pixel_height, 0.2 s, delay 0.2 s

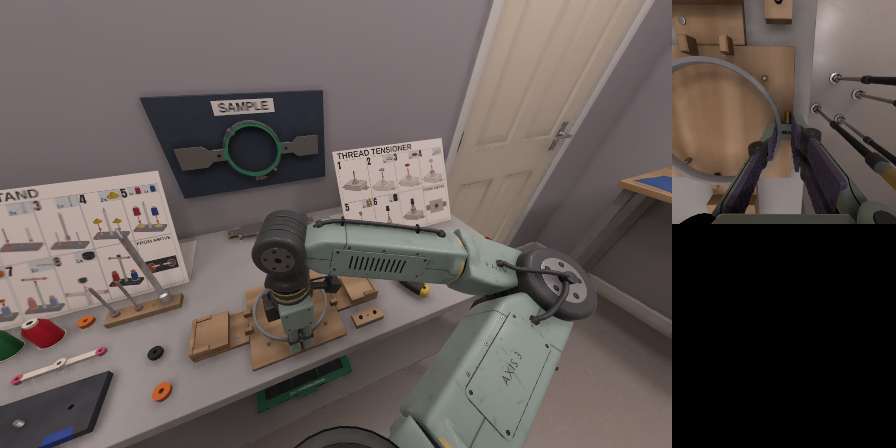R -72 446 234, 0 100 0, 37 0 -93, 18. Base. Camera 482, 0 59 81, 100 0 0

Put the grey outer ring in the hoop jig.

R299335033500501500482 B500500500
